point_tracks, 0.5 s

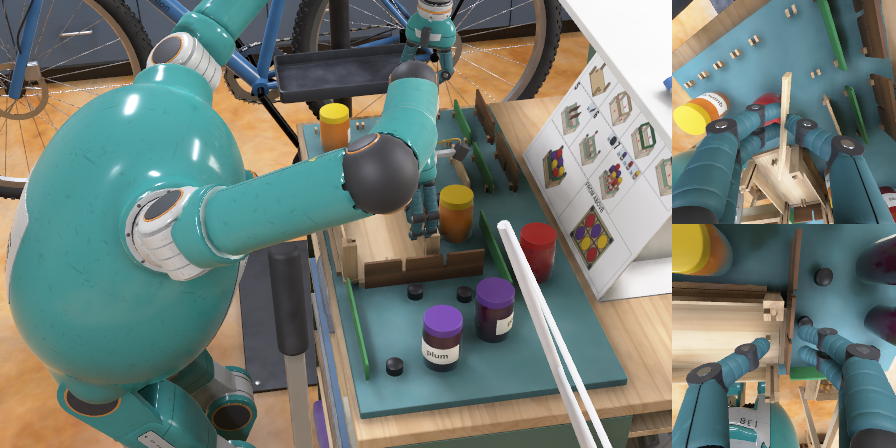R 126 -2 1508, 6 84 54, 23 51 -83, 28, tips 0 -23 145, 12 22 147, -12 22 146. L 162 -256 1778, -7 78 63, 92 29 -26, 0, tips 0 8 144, 12 -8 146, -12 -8 146. Base. Camera 1935, -4 -79 -62
0: (414.0, 154.3, 1.443)
1: (410.7, 213.9, 1.527)
2: (419.8, 229.4, 1.488)
3: (0.000, -0.023, 0.145)
4: (0.012, 0.022, 0.147)
5: (-0.012, 0.022, 0.146)
10: (430.8, 26.1, 1.702)
11: (427.3, 86.1, 1.775)
12: (417.1, 83.3, 1.780)
13: (0.000, 0.008, 0.144)
14: (0.012, -0.008, 0.146)
15: (-0.012, -0.008, 0.146)
base: (0.000, 0.000, 0.000)

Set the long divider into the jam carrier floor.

0: (414.8, 167.3, 1.444)
1: (412.3, 226.0, 1.528)
2: (417.5, 242.5, 1.488)
4: (0.012, 0.023, 0.146)
5: (-0.012, 0.023, 0.146)
10: (400.7, 60.6, 1.605)
11: (395.1, 121.8, 1.680)
12: (389.8, 115.4, 1.693)
13: (0.000, -0.017, 0.129)
14: (0.012, 0.012, 0.135)
15: (-0.012, 0.013, 0.135)
